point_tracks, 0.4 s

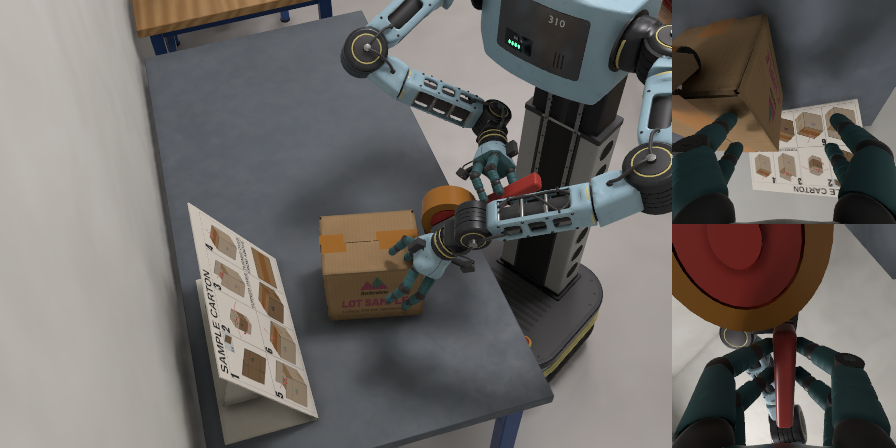R 311 -50 1450, -8 77 -63, 70 49 52, 15, tips 19 -15 129, 19 16 131, -19 16 130, -19 -15 130. L 127 104 1478, -52 46 71, -9 80 -59, 96, tips 19 56 131, 19 -57 131, -19 -55 131, -19 55 131. Base. Camera 2192, -7 -63 -77
0: (492.6, 153.2, 1.525)
1: (490.3, 192.7, 1.441)
2: (501.0, 202.0, 1.459)
3: (0.019, -0.015, 0.129)
4: (0.019, 0.016, 0.131)
5: (-0.019, 0.016, 0.130)
6: (-0.019, -0.015, 0.130)
10: (437.1, 249.3, 1.392)
11: (398.0, 301.3, 1.444)
12: (400.6, 251.6, 1.512)
13: (0.019, 0.056, 0.131)
14: (0.019, -0.057, 0.131)
15: (-0.019, -0.055, 0.131)
16: (-0.019, 0.055, 0.131)
base: (0.000, 0.000, 0.000)

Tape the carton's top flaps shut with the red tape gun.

0: (485.5, 143.3, 1.530)
1: (493.6, 184.6, 1.448)
2: (499.9, 189.0, 1.459)
3: (0.019, 0.007, 0.118)
4: (0.019, -0.021, 0.107)
5: (-0.019, -0.020, 0.107)
6: (-0.019, 0.020, 0.107)
10: (436.3, 251.4, 1.399)
11: (397.8, 300.9, 1.451)
12: (400.1, 259.6, 1.514)
13: (0.018, 0.062, 0.131)
14: (0.019, -0.041, 0.135)
15: (-0.019, -0.062, 0.131)
16: (-0.019, 0.062, 0.130)
